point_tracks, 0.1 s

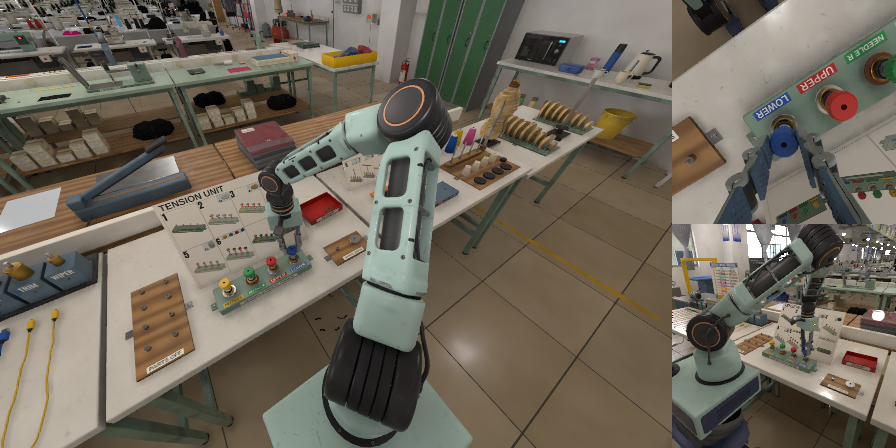R -149 77 791, 0 69 72, -96 20 -20, 31. Base. Camera 726, 0 -70 -71
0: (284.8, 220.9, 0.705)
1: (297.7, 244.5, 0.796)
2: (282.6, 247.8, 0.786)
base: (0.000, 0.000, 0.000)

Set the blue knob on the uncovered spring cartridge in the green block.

0: (284.9, 221.5, 0.707)
1: (297.0, 245.2, 0.798)
2: (283.5, 248.1, 0.789)
